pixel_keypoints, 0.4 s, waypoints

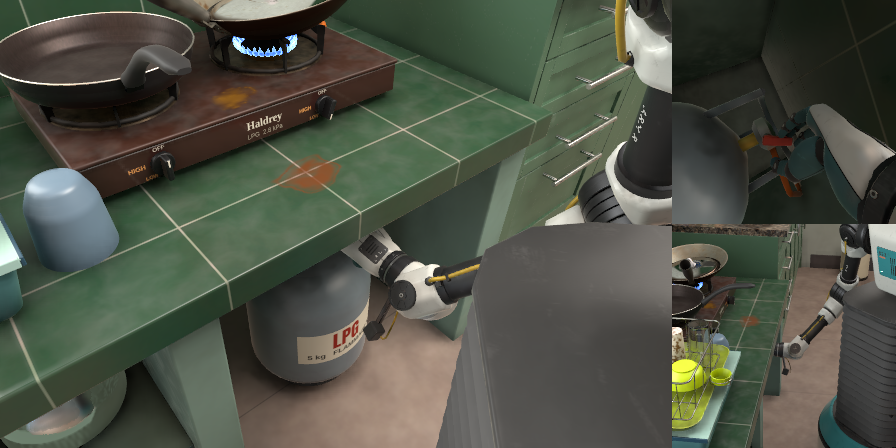R 4 25 946, -33 -15 93, -67 -66 -34, 37, tips 15 24 124, 21 72 126, 6 81 127, -13 70 122, -27 72 109. Camera 1041, 2 -76 -64

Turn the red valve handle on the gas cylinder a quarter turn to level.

R539533526511540514502513524t500500500i499496500m497470493r500500500l500500500
